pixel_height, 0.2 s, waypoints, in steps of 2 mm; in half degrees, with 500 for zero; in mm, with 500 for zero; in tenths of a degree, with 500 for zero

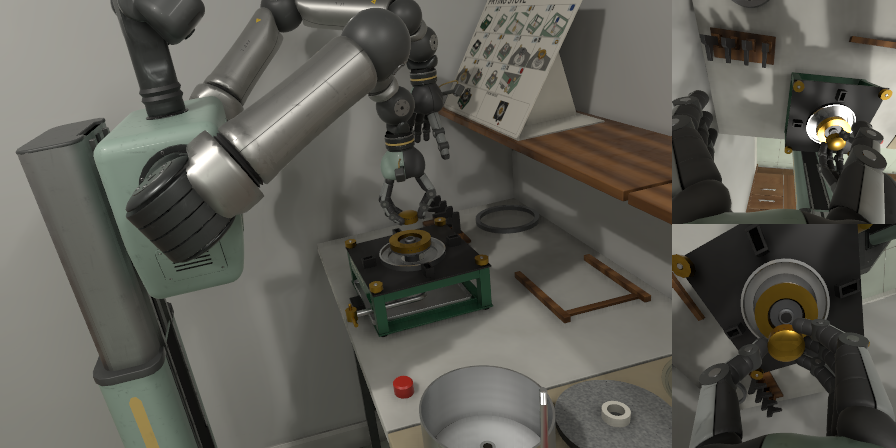R 82 450 1077, 0 100 0, -100 0 9, 37, tips 0 -26 145, 23 18 145, 0 29 147, -23 19 145. L 164 358 1232, 0 100 0, 22 0 -98, 126, tips 0 87 138, 23 -85 140, 0 -86 140, -23 -85 140. Base. Camera 1448, -7 38 92, 99 17 0

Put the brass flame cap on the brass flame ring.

R408212499500500500485t500508498i500501500m500487497r500499500 L430146545500500500499t500500500i500500500m500500500r500500500 B500500500
